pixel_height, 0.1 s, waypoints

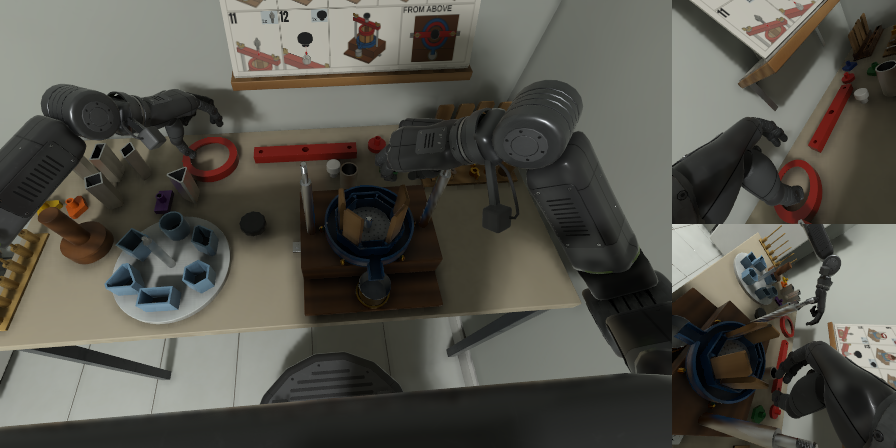R 114 417 349, 3 91 42, -99 -4 15, 17, tips 15 31 124, 23 63 125, 7 63 125, -10 40 66, -21 39 60. L -272 473 494, 13 97 22, -50 26 -83, 70, tips 15 -4 124, 23 -89 125, 6 -89 125, -10 -41 65, -22 -39 59. Base. Head -4 57. Camera 624, 0 86 51, 100 0 0

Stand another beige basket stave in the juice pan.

R408146227500534499499t500500500i500500500m500500500r500500499l500500500 L203135150500500500499t500499500i501500500m500500500r500500499l500500500 B500499500
